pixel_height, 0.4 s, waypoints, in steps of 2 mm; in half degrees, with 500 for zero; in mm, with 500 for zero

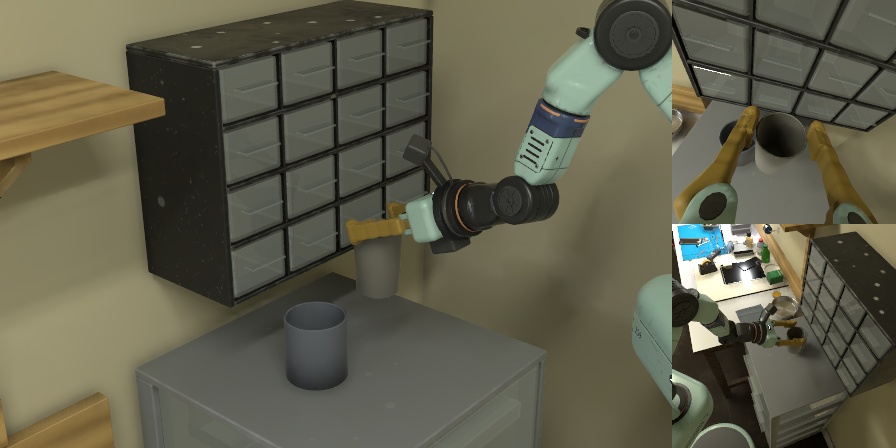R 45 447 1087, -66 37 65, 70 -1 72, 60. Camera 1531, -1 38 92, 100 2 0

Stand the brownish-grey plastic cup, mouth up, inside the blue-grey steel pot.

R327233540499497500493
